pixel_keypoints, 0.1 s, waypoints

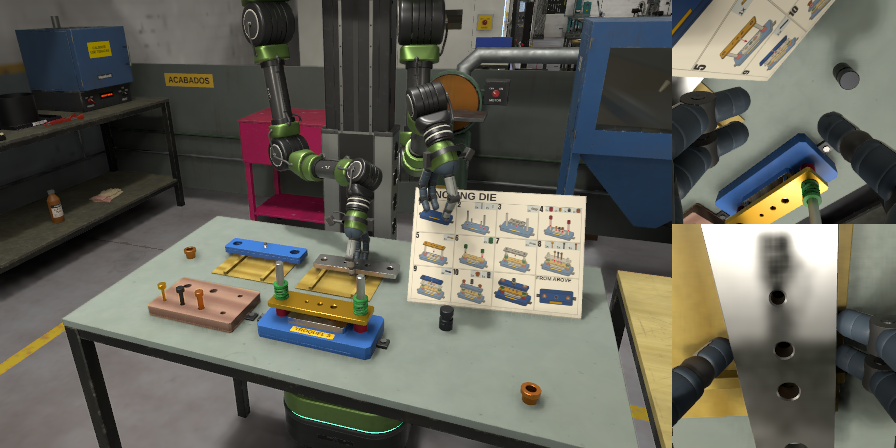R 55 104 1333, 2 92 40, 32 -39 86, 60, tips 0 -39 145, 12 38 147, -12 38 147. L 227 -34 1105, 3 92 40, 37 36 -85, 41, tips 0 29 145, 12 -28 146, -12 -29 147. Base. Camera 1540, -2 -92 -40

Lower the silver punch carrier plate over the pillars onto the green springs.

R519496500516566506522550495t500507499i500494499m500494499 L604397500t500500500i500500500m500500500 B500500500
